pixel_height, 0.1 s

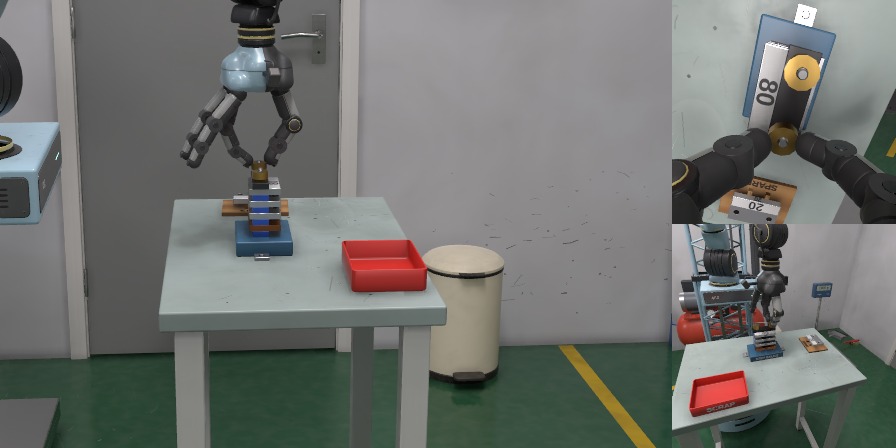R -121 385 1784, 1 100 0, -96 1 -30, 17, tips 0 -22 175, 30 110 168, 0 19 178, -30 111 167. Camera 533, 0 27 96, 100 -1 0

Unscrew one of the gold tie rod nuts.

R257152148500500500485t500504499i500500500m500494498r500500500
